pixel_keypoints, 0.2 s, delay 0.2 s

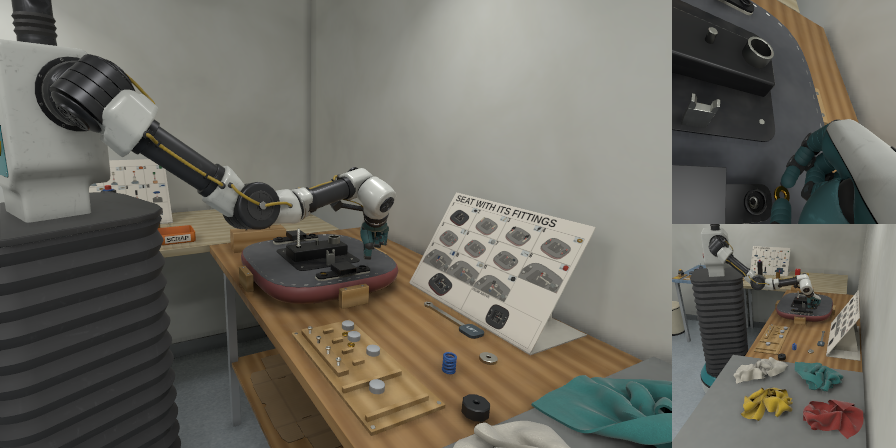R 86 95 1176, -2 97 26, 5 -25 97, 4, tips 17 33 107, 18 59 108, 7 44 67, -10 42 60, -21 40 54. Base. Camera 473, 2 -97 -26

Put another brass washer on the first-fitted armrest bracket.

R529499502527563505527561498t500502499i501497499m500500500r500500499l500500500 B500500500
